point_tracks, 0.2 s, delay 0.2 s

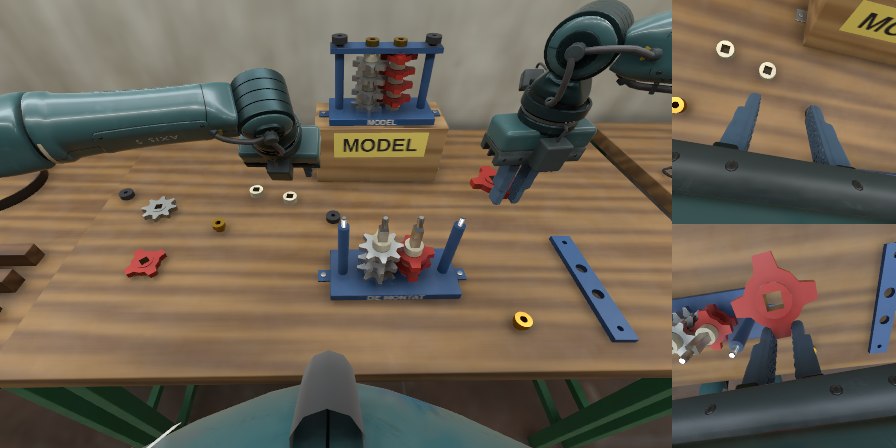R 252 -44 477, 0 66 75, 100 -7 6, 17. L -77 -95 559, 2 16 99, 100 2 -2, 47. Base. Camera 481, 0 -70 -72
0: (543.8, 119.9, 0.387)
1: (492.8, 193.8, 0.476)
2: (516.6, 192.1, 0.478)
10: (277.5, 139.2, 0.441)
11: (310.1, 168.6, 0.558)
12: (271.8, 168.0, 0.560)
base: (0.000, 0.000, 0.000)

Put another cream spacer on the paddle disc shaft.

0: (487.3, 124.7, 0.342)
1: (448.4, 204.4, 0.432)
2: (463.4, 204.1, 0.432)
10: (242.7, 142.9, 0.535)
11: (277.7, 167.5, 0.652)
12: (245.1, 166.5, 0.654)
